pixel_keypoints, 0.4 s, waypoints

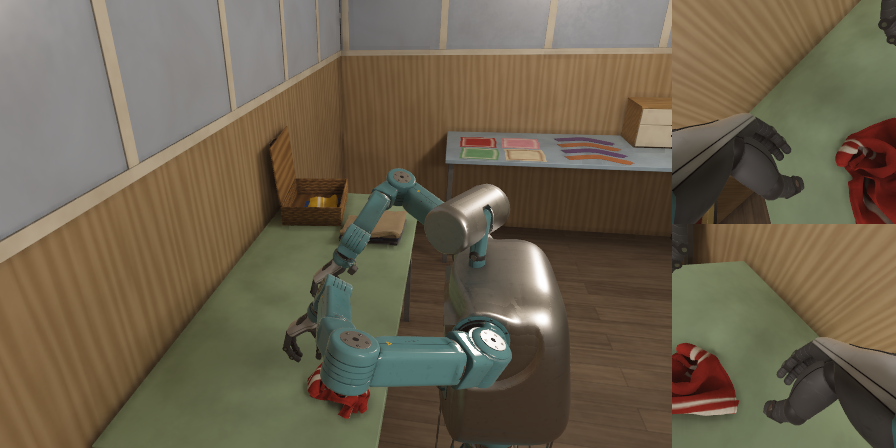R -17 230 1475, 17 90 40, -96 6 27, 36, tips 15 21 124, 21 72 125, 4 72 125. L -70 333 1264, 16 90 40, 96 -5 -27, 37, tips 15 -21 125, 21 -73 125, 4 -73 125. Base. Camera 1040, -3 -90 -43

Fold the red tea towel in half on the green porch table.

R484585534500631539482636531t500500500i500500500m500500500 L468667576485722574463719575t500503500i500497500m500497500 B500500500
